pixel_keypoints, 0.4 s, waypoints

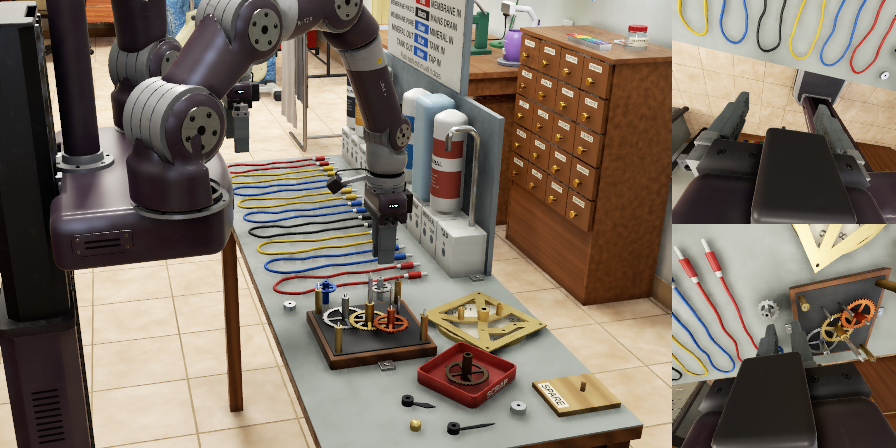R 84 52 1470, -1 93 37, 25 36 -90, 22. L -200 -171 1670, -1 93 37, 29 36 -89, 94. Base. Camera 711, 1 -93 -38

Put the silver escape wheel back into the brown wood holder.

R545464526540549526547563527 L399284500 B500500500
